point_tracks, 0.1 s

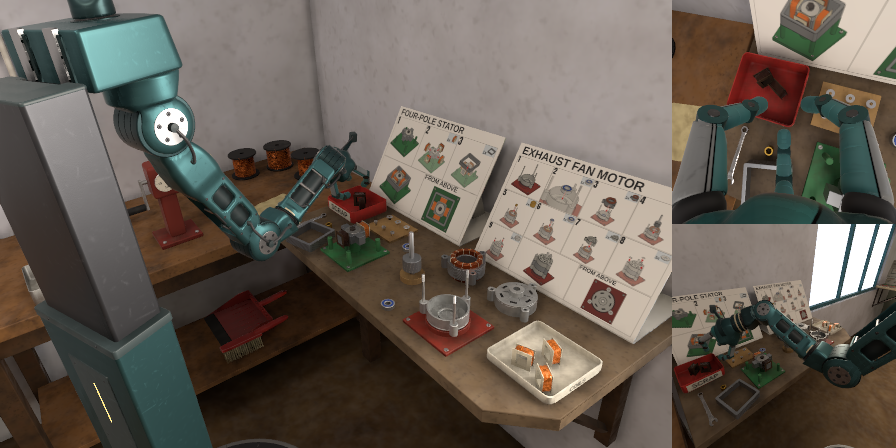R 47 -113 1443, 40 39 83, 40 74 -54, 46, tips 0 -31 153, 27 16 152, -27 16 152. Base. Camera 732, -9 -87 -49
0: (334.9, 163.4, 1.343)
1: (346.8, 175.8, 1.460)
2: (356.4, 191.8, 1.425)
3: (0.000, -0.031, 0.153)
4: (0.027, 0.016, 0.152)
5: (-0.027, 0.016, 0.152)
base: (0.000, 0.000, 0.000)

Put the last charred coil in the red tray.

0: (327.1, 171.3, 1.301)
1: (341.4, 187.5, 1.414)
2: (356.2, 198.0, 1.372)
4: (0.028, 0.016, 0.152)
